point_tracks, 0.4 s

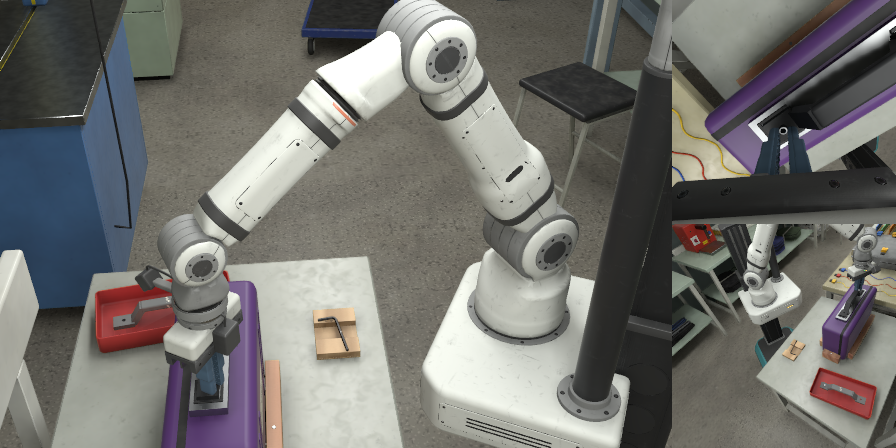R -169 213 1111, 2 81 59, 45 -53 72, 9. Base. Camera 1793, -2 -81 -59
0: (201.1, 313.5, 1.041)
1: (205.2, 386.2, 1.101)
2: (217.0, 372.0, 1.122)
base: (0.000, 0.000, 0.000)

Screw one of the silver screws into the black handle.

0: (198.2, 314.4, 1.039)
1: (201.6, 382.9, 1.105)
2: (215.3, 377.4, 1.113)
base: (0.000, 0.000, -0.001)
